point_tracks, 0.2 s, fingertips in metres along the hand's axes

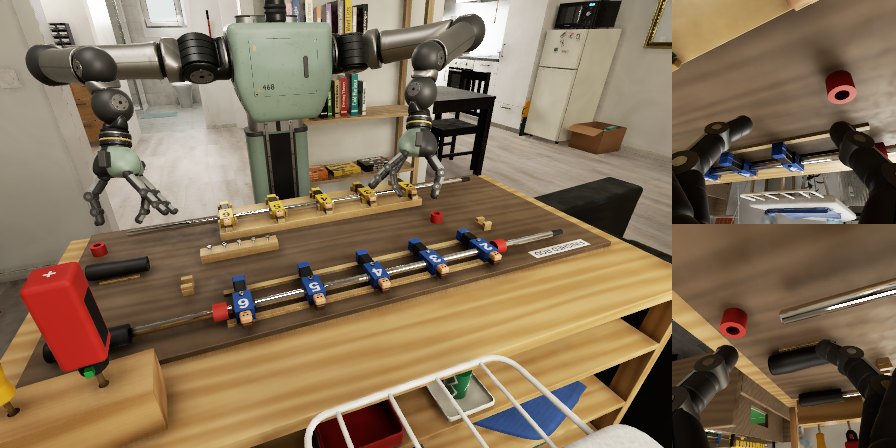R -457 -16 758, 5 100 5, 100 -6 6, 63, tips 0 -47 145, 23 99 132, 0 34 147, -23 99 133. L 190 -79 856, -5 100 5, 99 6 -16, 63, tips 0 47 145, 23 -103 129, 0 -33 147, -23 -102 129. Base. Camera 424, -2 -88 -47
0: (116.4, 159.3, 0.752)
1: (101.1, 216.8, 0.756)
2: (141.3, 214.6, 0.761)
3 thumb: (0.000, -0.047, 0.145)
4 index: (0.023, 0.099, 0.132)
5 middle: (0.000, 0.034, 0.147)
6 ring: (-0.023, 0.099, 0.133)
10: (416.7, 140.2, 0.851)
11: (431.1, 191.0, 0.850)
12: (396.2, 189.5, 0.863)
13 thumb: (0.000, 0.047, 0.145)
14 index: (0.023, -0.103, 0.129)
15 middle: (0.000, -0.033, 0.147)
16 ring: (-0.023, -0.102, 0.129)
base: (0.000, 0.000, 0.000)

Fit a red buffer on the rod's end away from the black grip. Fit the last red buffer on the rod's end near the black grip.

0: (108.8, 163.7, 0.747)
1: (88.4, 218.6, 0.754)
2: (116.0, 222.0, 0.737)
3 thumb: (0.000, -0.038, 0.145)
4 index: (0.023, 0.103, 0.129)
5 middle: (0.000, 0.029, 0.147)
6 ring: (-0.023, 0.102, 0.129)
10: (427.8, 143.1, 0.854)
11: (443.7, 192.5, 0.850)
12: (414.3, 193.0, 0.851)
13 thumb: (0.000, 0.038, 0.145)
14 index: (0.023, -0.102, 0.129)
15 middle: (0.000, -0.029, 0.147)
16 ring: (-0.023, -0.102, 0.130)
